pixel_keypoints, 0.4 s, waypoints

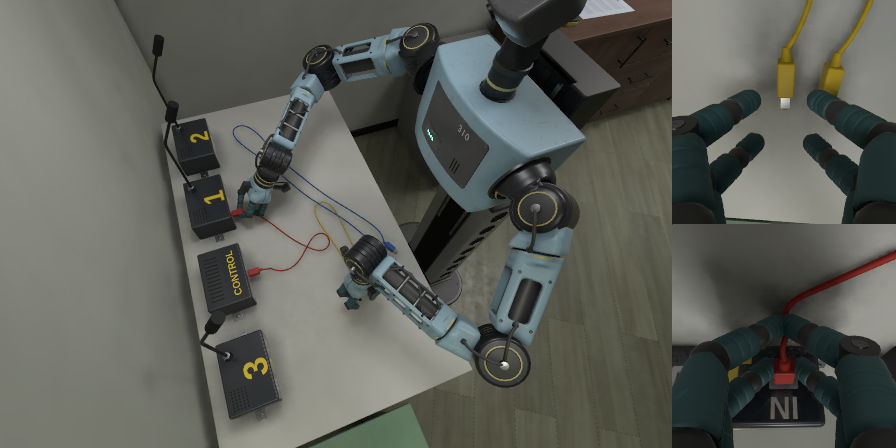R -264 -39 1003, -50 57 65, 38 82 -43, 0, tips 18 -5 130, 19 4 130, -19 13 131, -19 -13 130. L 63 184 873, 2 54 84, 87 -42 25, 31, tips 19 23 131, 19 -24 131, -19 -23 131, -19 23 131. Base. Camera 903, 3 -47 -88

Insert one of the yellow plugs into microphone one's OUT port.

R425440500410473502412485498t500540462i500453437m500449440r500550441 L527585531531607525518617529t500493500i500506500m500508500r500494500 B500500500
